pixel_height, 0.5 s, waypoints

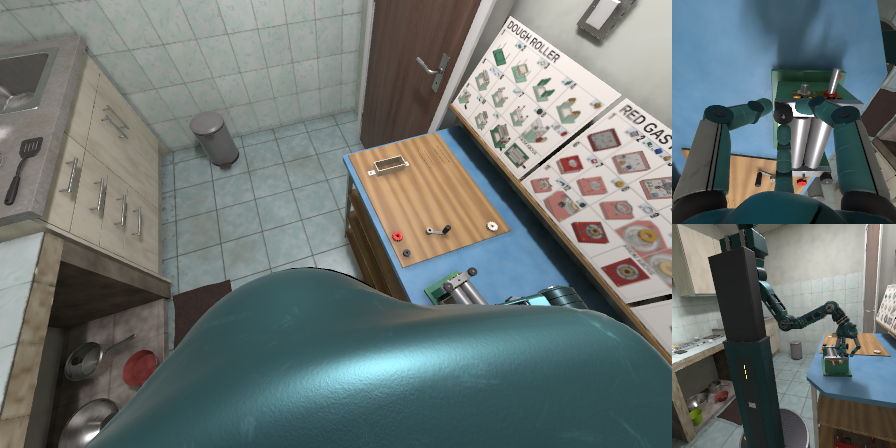R 476 694 79, 0 100 0, -100 0 -1, 33, tips 0 -25 152, 21 12 152, -21 12 152. Base. Camera 812, 0 88 47, 100 0 0

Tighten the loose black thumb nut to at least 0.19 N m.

R516322117499523500490t500504500i496498500m504498500 B500500500
